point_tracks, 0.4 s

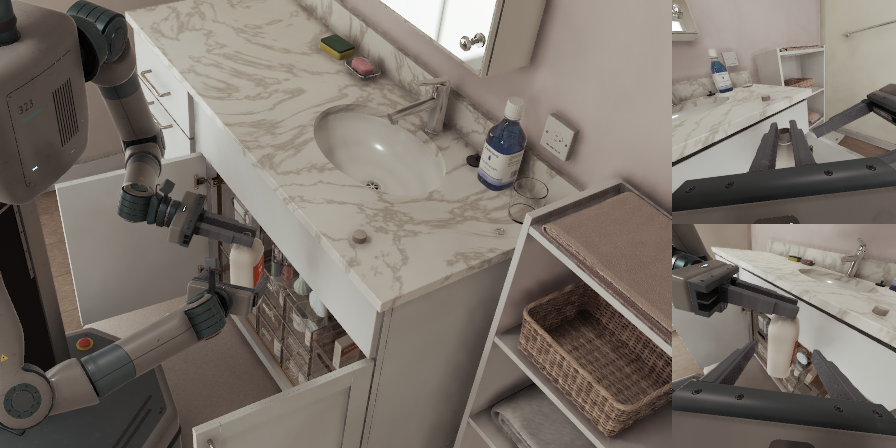R -212 113 1731, 14 -24 96, 98 19 -10, 105. L -191 28 1753, 96 29 7, -14 64 -76, 22. Camera 1950, 8 -75 -65
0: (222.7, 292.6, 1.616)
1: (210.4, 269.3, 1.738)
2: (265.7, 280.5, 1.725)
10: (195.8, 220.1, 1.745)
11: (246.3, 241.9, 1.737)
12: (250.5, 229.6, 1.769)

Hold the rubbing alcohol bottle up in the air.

0: (222.2, 286.1, 1.604)
1: (209.8, 263.1, 1.726)
2: (265.6, 274.3, 1.714)
10: (195.5, 213.6, 1.732)
11: (246.8, 234.2, 1.727)
12: (250.2, 224.2, 1.753)
